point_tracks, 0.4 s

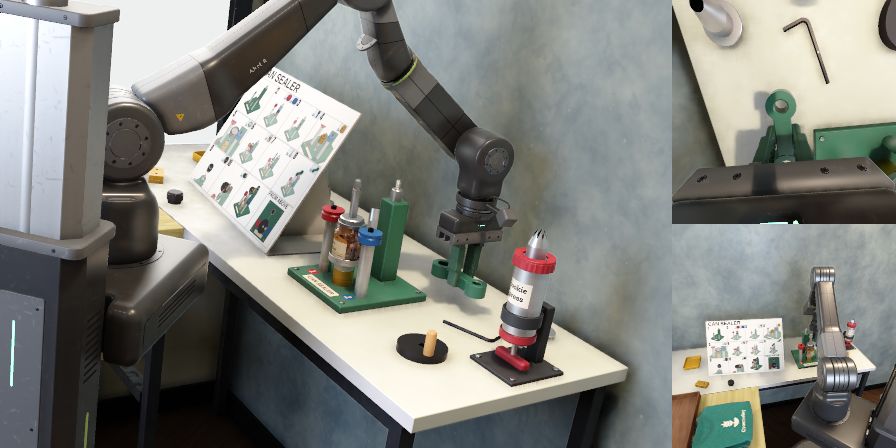R 217 94 1645, -14 94 32, -83 6 -55, 22. Base. Camera 642, 14 -93 -33
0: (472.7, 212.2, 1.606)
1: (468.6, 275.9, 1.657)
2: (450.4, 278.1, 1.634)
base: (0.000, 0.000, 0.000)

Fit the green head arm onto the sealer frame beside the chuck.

0: (460.2, 154.3, 1.578)
1: (452.7, 222.3, 1.618)
2: (441.3, 220.8, 1.616)
